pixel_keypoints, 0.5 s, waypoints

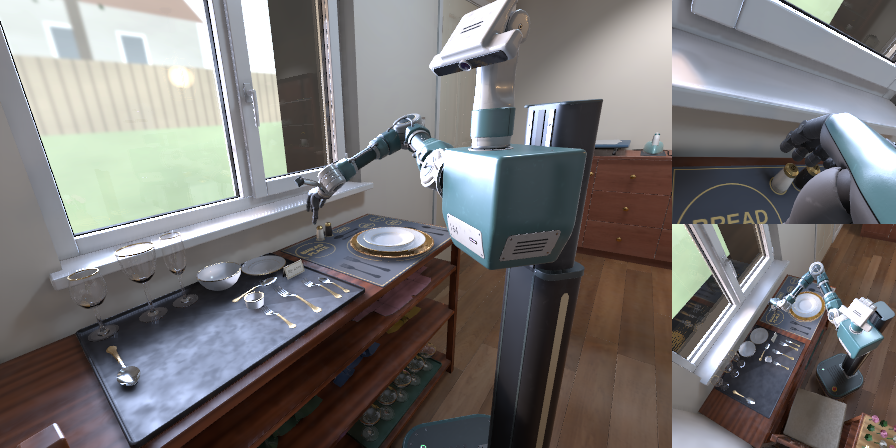R -91 -37 1201, -19 85 49, -25 -52 81, 77, tips 15 1 125, 21 93 126, 4 93 125, -13 93 122, -28 94 108. Base. Camera 1245, -7 -95 -31

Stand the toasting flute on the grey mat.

R448440370449498375440480368t500501500i500500500m500500500r500500500l500502500 B500500500
